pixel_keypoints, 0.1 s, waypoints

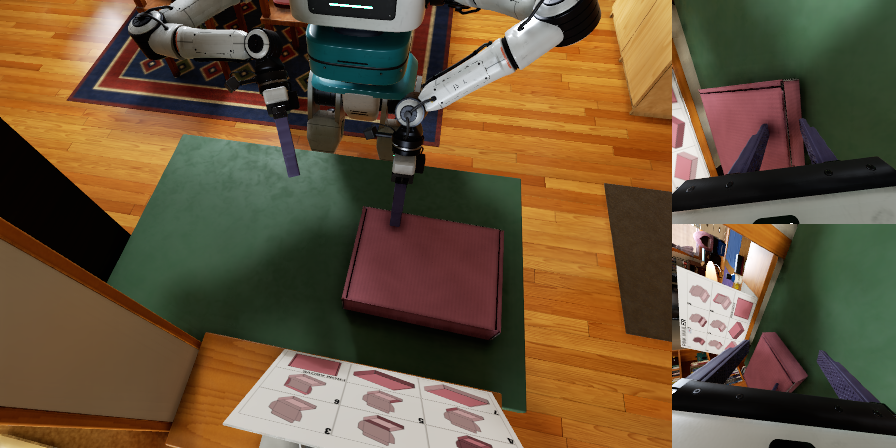R -97 -125 866, 20 95 25, -13 -22 97, 126. L 148 -25 952, -4 83 55, 19 -54 82, 57. Base. Camera 903, -5 -49 -87

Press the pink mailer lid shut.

R443334500 L565419503560472505558498499 B499500500
